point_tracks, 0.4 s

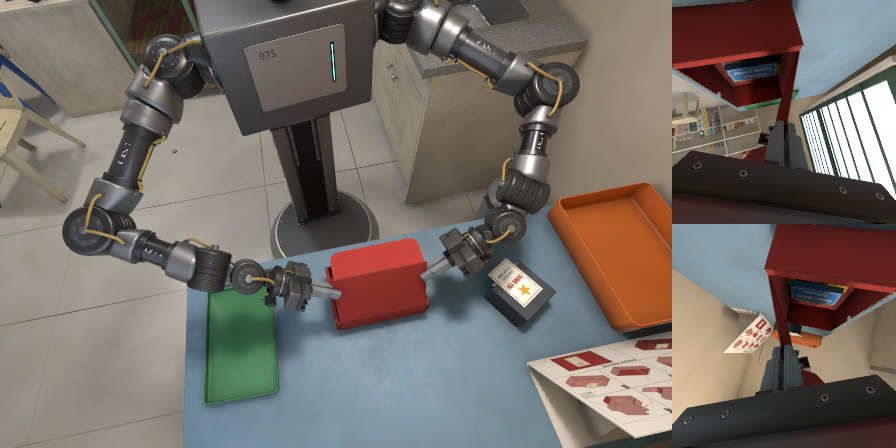R -2 162 804, 91 24 33, -15 -56 81, 4. L 214 119 813, -78 57 26, 14 56 -82, 4. Base. Camera 1717, -6 -49 -87
0: (285.2, 282.3, 0.764)
1: (334.7, 295.0, 0.795)
2: (333.2, 287.7, 0.814)
10: (468.7, 245.0, 0.782)
11: (426.2, 276.2, 0.804)
12: (422.7, 269.4, 0.823)
base: (0.000, 0.000, 0.000)

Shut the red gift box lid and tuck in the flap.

0: (285.7, 269.0, 0.815)
1: (332.9, 284.4, 0.828)
2: (332.1, 280.7, 0.847)
10: (458.0, 234.6, 0.834)
11: (420.5, 266.6, 0.838)
12: (417.8, 263.3, 0.857)
